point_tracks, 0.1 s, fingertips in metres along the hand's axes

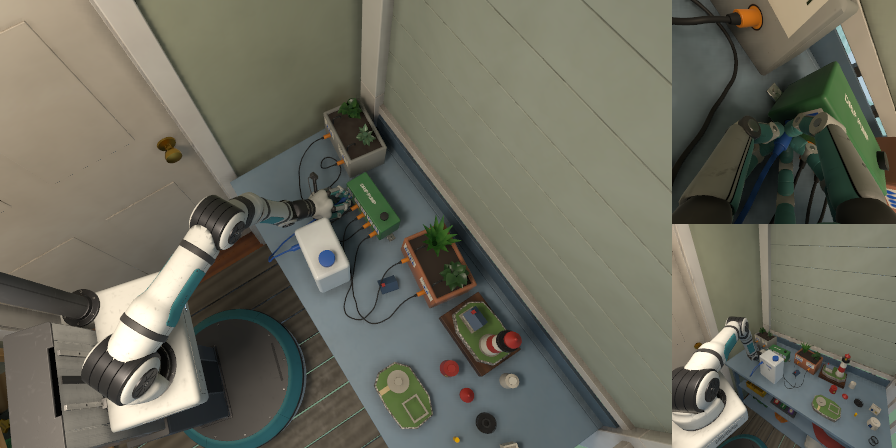R 28 -84 1552, 75 -21 63, 49 82 -30, 11, tips 0 -14 145, 15 -6 143, 7 11 145, -5 12 144, -15 -5 143. Base. Camera 1474, -4 -32 -95
0: (316.3, 205.0, 1.476)
1: (341.1, 194.9, 1.557)
2: (345.5, 202.1, 1.547)
3 thumb: (0.000, -0.014, 0.145)
4 index: (0.015, -0.006, 0.143)
5 middle: (0.007, 0.011, 0.145)
6 ring: (-0.005, 0.012, 0.144)
7 little: (-0.015, -0.005, 0.143)
base: (0.000, 0.000, 0.000)

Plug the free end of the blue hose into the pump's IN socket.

0: (317.0, 201.9, 1.479)
1: (342.2, 193.3, 1.560)
2: (347.3, 201.1, 1.546)
3 thumb: (0.000, 0.010, 0.129)
4 index: (-0.011, 0.004, 0.123)
5 middle: (-0.011, -0.016, 0.119)
6 ring: (0.010, -0.014, 0.120)
7 little: (0.012, 0.004, 0.122)
